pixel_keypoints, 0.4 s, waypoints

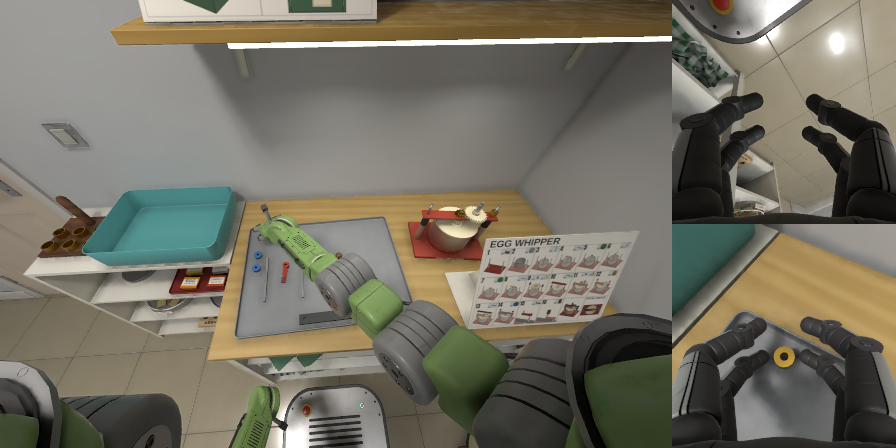R -268 12 922, -44 -4 89, 80 -46 38, 31, tips 19 -24 147, 18 24 146, -18 24 146, -18 -24 146. L -261 681 827, -23 70 67, -45 53 -71, 40, tips 18 28 147, 18 -28 147, -18 -28 147, -18 28 147. Base. Camera 1618, 0 -64 -77

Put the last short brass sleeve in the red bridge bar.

R438507502428507504436500499t500505500i500492500m500492500r500508500 L426777500421797504430773495i500500500m500500500r500501500 B500500500
